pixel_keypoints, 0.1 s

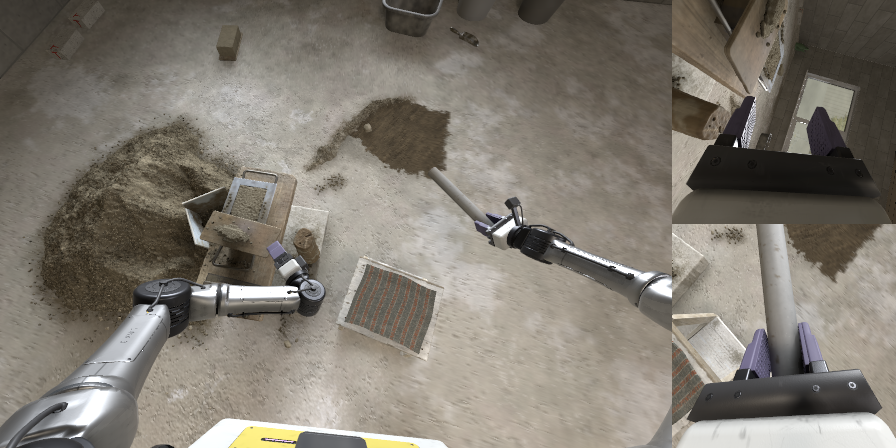R 465 -4 804, -32 -34 88, 82 -57 7, 35. L -172 89 772, -59 -62 52, -16 -54 -83, 65. Base. Head 5 69. Camera 1145, 0 -36 -93

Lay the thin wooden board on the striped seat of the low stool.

R685519499645499500650493497 L465588559440537535447551539
